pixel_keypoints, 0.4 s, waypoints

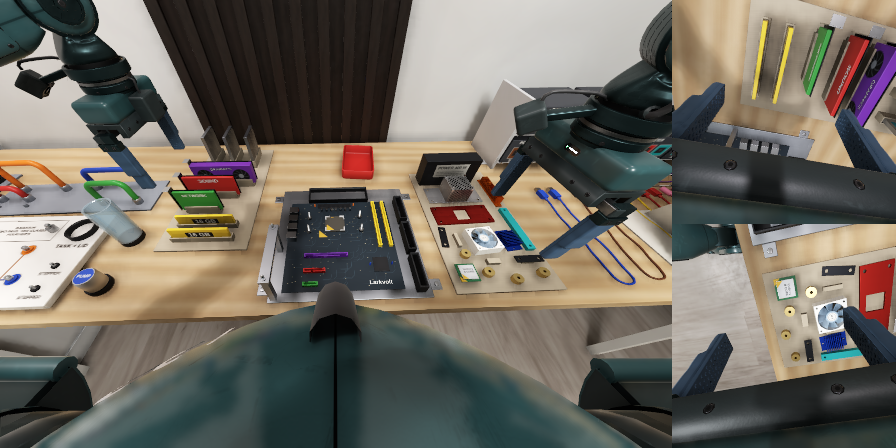R 274 -12 325, -5 65 76, -8 -76 65, 110. L -318 -116 411, 0 64 76, -3 -76 64, 110. Base. Head 0 50. Camera 431, 0 -64 -77

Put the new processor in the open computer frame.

R756372490711544503660442497 L277296501 B500500500
